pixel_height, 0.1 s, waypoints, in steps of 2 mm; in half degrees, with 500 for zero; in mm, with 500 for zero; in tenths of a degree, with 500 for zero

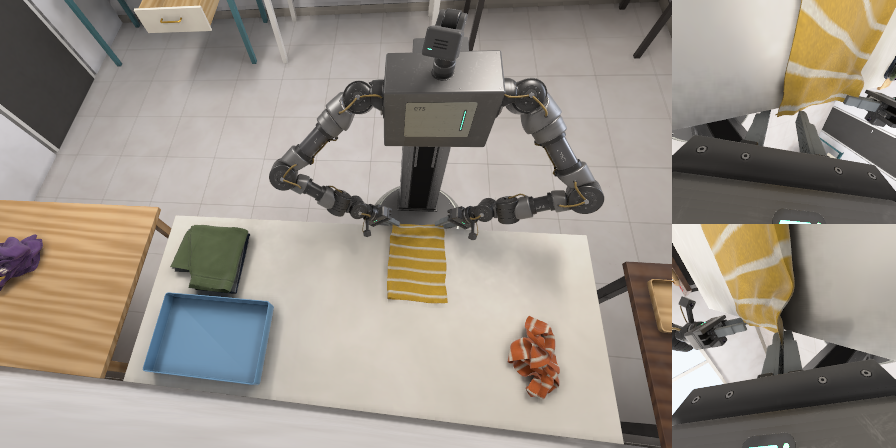R 75 1444 671, 74 67 -7, -66 75 7, 3. L 263 1464 664, -69 72 7, -72 -69 7, 36. Base. Camera 2270, -11 90 43, 99 12 0

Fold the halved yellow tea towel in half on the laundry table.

R395223413499501501497 L440224403500500501500 B500500500
